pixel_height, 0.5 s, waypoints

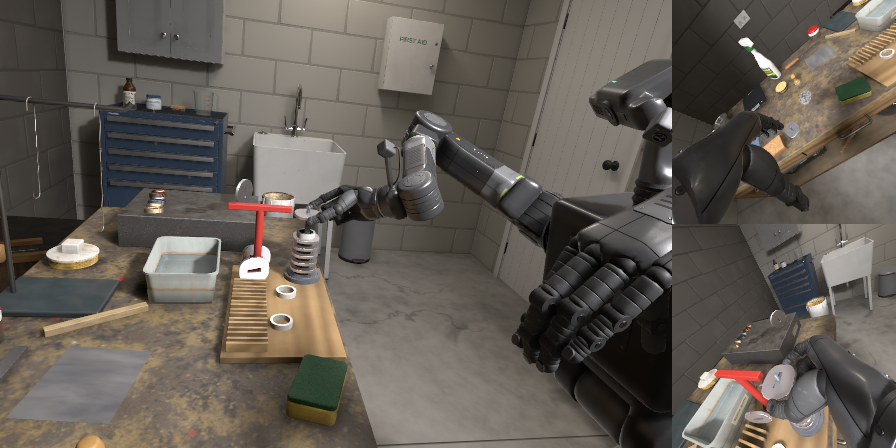R -18 258 823, -86 48 -14, -17 -2 99, 36, tips 15 12 124, 15 81 125, 6 45 63, -10 42 56, -22 41 51. L 232 174 301, 0 100 0, 99 0 16, 96, tips 15 12 123, 21 -106 124, 4 -106 125, -13 -107 122, -28 -104 102. Base. Camera 411, 4 32 95, 99 -12 0

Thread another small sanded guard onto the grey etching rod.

R311214150500500500485t502519498i502482498m500500500r500500500l500500500 L592338238 B500500500
